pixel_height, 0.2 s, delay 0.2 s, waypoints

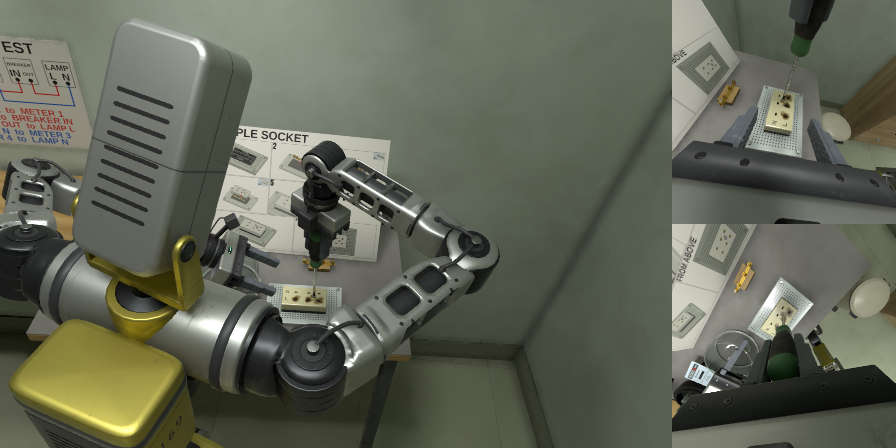R 22 729 716, 0 100 -1, 75 -1 -66, 29. L -71 825 718, 88 47 -1, -1 0 -100, 70. Base. Camera 925, 6 68 73, 100 -8 0

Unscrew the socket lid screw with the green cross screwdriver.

R317247194500387499471 L270275099500500501500 B500500500
